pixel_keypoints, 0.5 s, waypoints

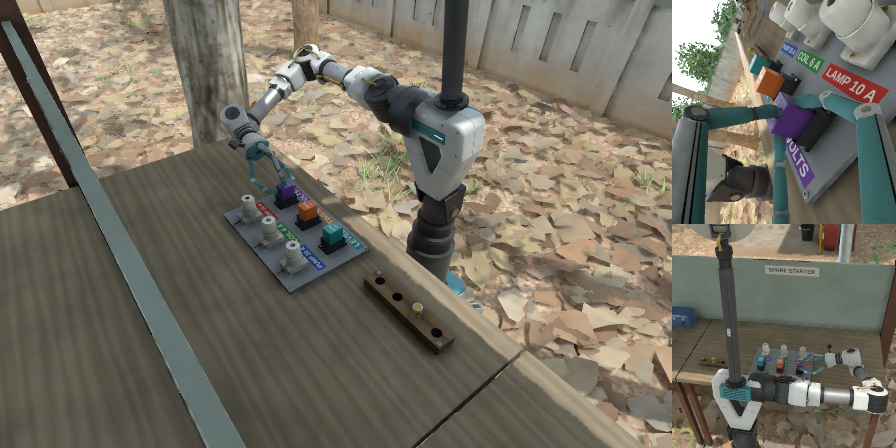R -151 -109 1205, 57 75 -35, -19 53 83, 30, tips 0 -14 195, 23 7 199, -24 7 199. Base. Camera 775, 1 -76 -65

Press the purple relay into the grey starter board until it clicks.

R426399498448433495446450501t500499500i502501500m499500501 B500500500
